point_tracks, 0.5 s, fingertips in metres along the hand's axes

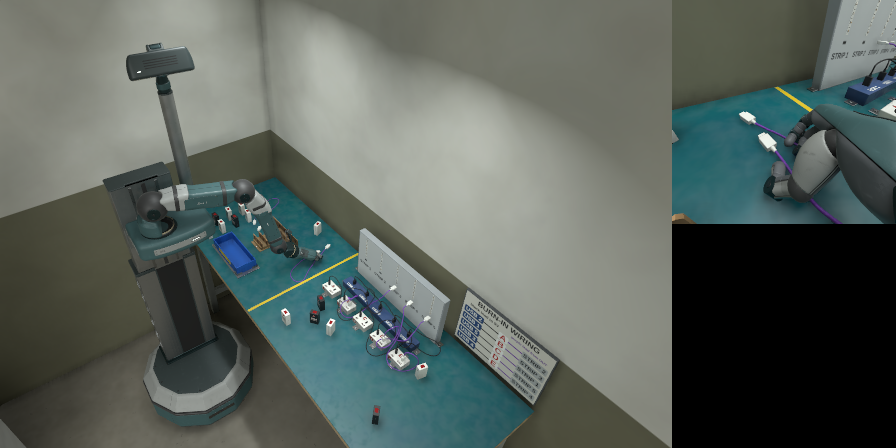R -112 159 2316, 18 24 95, 95 21 -23, 16, tips 17 25 106, 17 68 107, 6 43 75. Base. Camera 1617, 1 -76 -65
0: (306.2, 250.9, 2.202)
1: (308.6, 254.7, 2.320)
2: (315.5, 256.3, 2.312)
3 thumb: (0.017, 0.025, 0.106)
4 index: (0.017, 0.068, 0.107)
5 middle: (0.006, 0.043, 0.075)
base: (0.000, 0.000, 0.000)

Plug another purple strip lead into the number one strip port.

0: (310.0, 248.7, 2.216)
1: (312.0, 252.5, 2.335)
2: (318.9, 254.1, 2.327)
4 index: (0.017, 0.070, 0.108)
5 middle: (0.006, 0.044, 0.075)
